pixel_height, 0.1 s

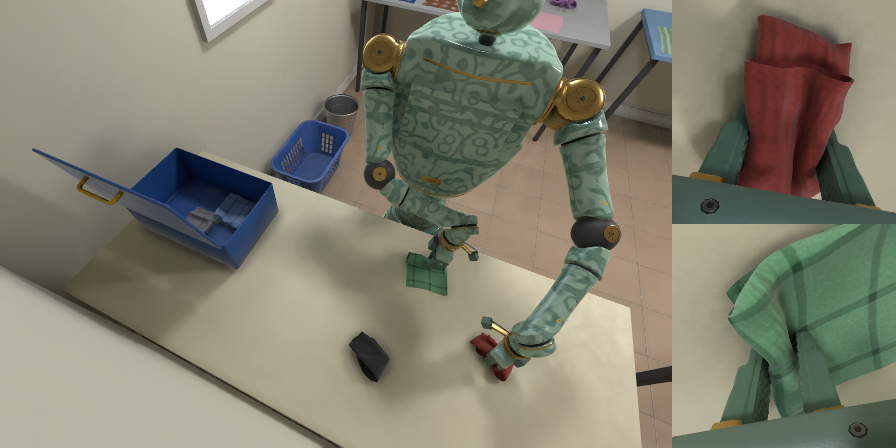R 331 944 479, -25 97 -8, -30 -16 -94, 20. L 471 947 184, 0 100 1, 83 0 56, 43. Base. Camera 960, 1 83 56, 100 -1 0

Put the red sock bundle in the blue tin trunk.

R428263014499500499480 L493355013500500500499 B500500500
